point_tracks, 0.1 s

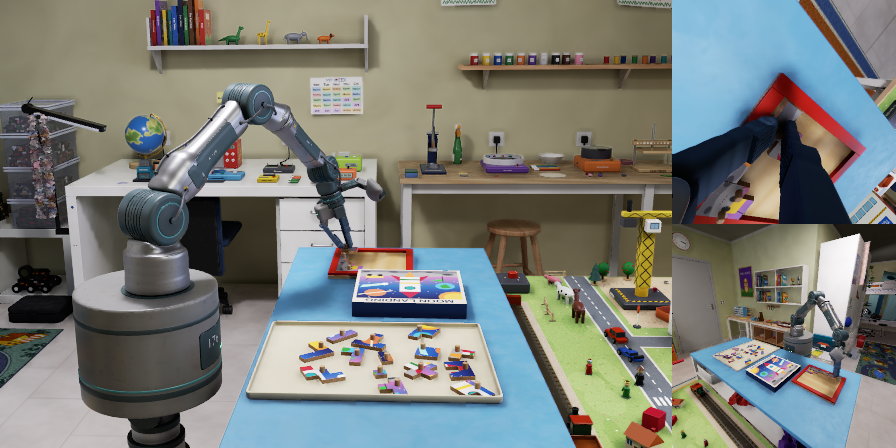R 34 62 2377, 29 90 31, 91 -36 20, 10. Base. Camera 1475, -1 -97 -24
0: (334.6, 207.5, 2.339)
1: (341.6, 244.9, 2.374)
2: (350.4, 241.3, 2.380)
base: (0.000, 0.000, 0.000)

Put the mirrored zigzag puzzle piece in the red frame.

0: (334.6, 208.3, 2.341)
1: (341.8, 245.6, 2.375)
2: (350.3, 242.2, 2.381)
